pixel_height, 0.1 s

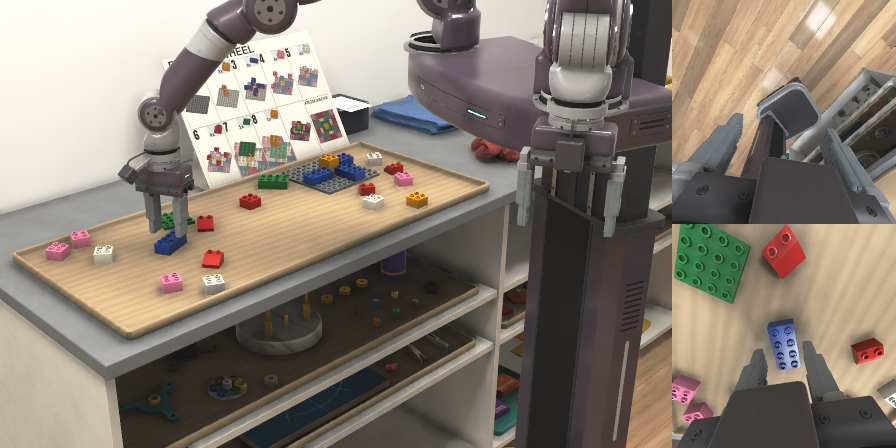R -317 694 1570, 0 100 0, 93 0 -37, 44. L 282 462 1061, 0 100 -1, -94 0 35, 94. Base. Camera 742, 0 40 92, 100 1 0

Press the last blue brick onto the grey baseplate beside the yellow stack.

R169234033500500500500 L565218280500500500500 B500500500
